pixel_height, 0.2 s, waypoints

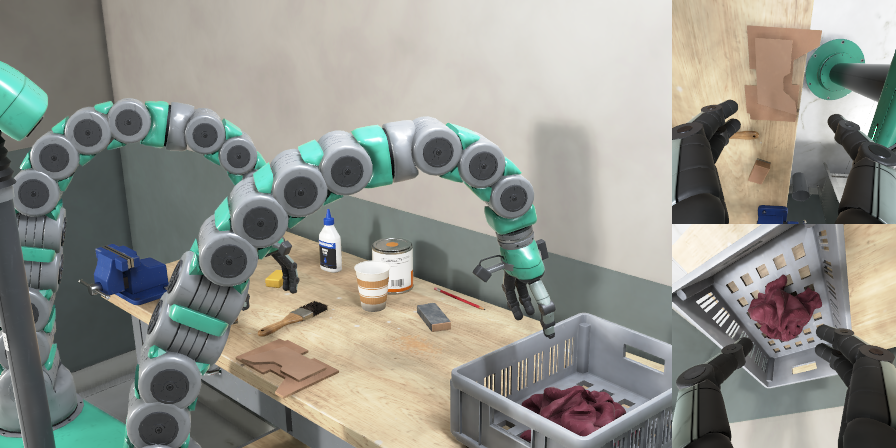R 311 635 1331, 24 97 4, -27 3 96, 70, tips 0 -44 146, 12 43 147, -12 43 147. L -174 705 1650, 3 100 -1, -74 1 -67, 100, tips 0 59 146, 12 -58 147, -12 -58 147. Camera 877, -1 32 95, 100 4 0

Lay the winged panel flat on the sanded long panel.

done
